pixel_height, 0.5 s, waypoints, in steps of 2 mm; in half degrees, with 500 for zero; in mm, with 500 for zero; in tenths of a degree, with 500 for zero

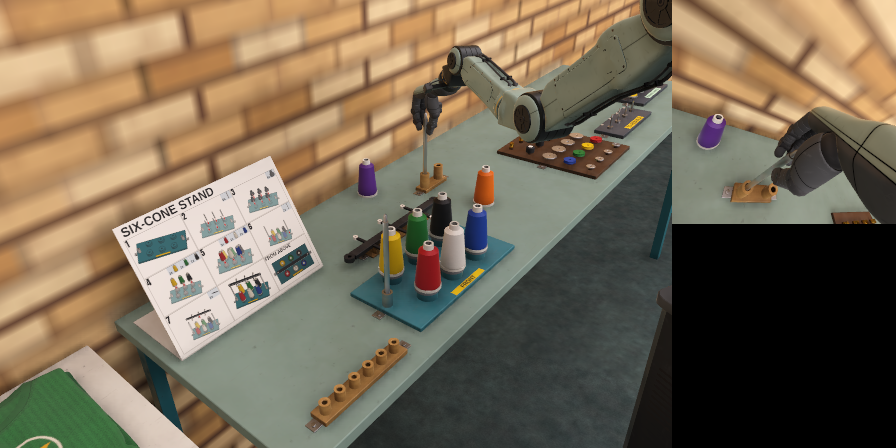R 214 642 1568, -4 100 8, -42 -9 91, 15, tips 20 38 148, 31 74 150, 8 72 150, -13 48 79. Base. Camera 1667, -3 52 86, 100 7 0

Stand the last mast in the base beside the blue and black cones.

R425125512500500500486t500507500i500492500m500491500r500500500 B500500500
